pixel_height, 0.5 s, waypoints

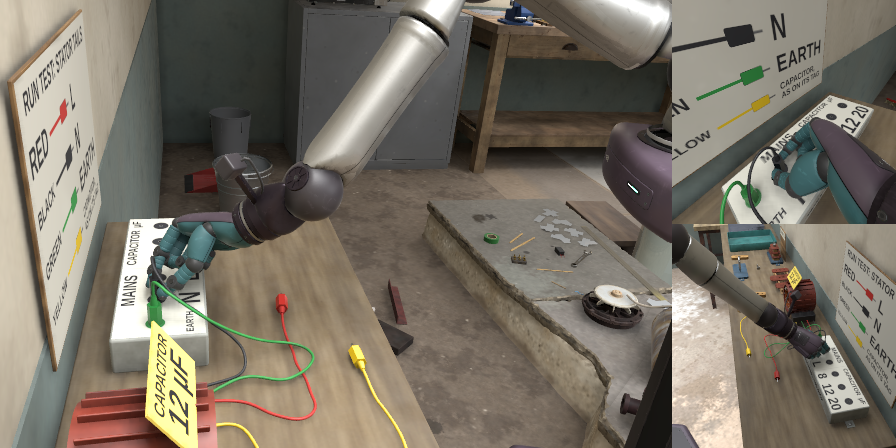R -197 437 690, -52 73 -45, -65 0 76, 7, tips 15 31 124, 16 61 125, 7 45 63, -10 43 56, -22 42 51. Camera 509, 3 44 90, 100 -7 0

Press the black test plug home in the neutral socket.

R157268094500500500495t500503500i501497500m500499511r500497510l501497509
